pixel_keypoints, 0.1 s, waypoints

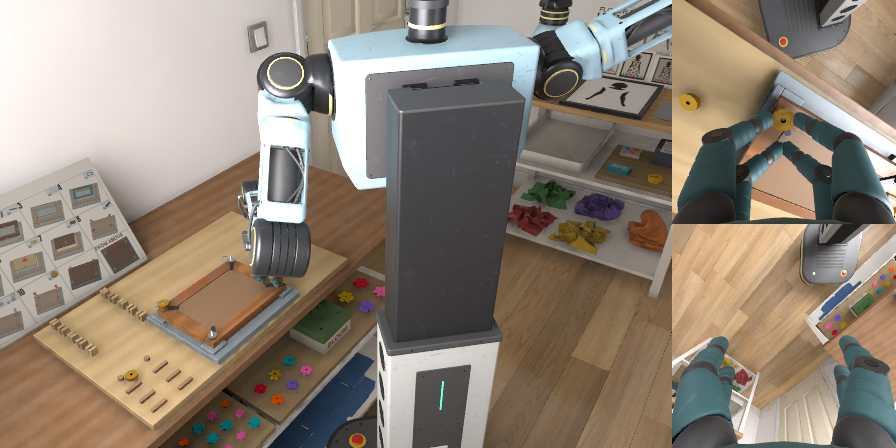R 481 -331 1339, 4 84 55, -99 11 -10, 112, tips 19 -66 131, 19 66 131, -19 66 131, -19 -66 131. L -153 122 1328, 3 83 55, -10 55 -83, 17, tips 19 16 130, 19 -17 131, -19 -6 130, -19 4 131. Base. Camera 904, -4 -83 -55

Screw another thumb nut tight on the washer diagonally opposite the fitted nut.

R713208501731283501678290501t500500500i500500500m500500500r500500500 L430510507432577513439570500t500484493i500526487m500523486r500476485 B501499499
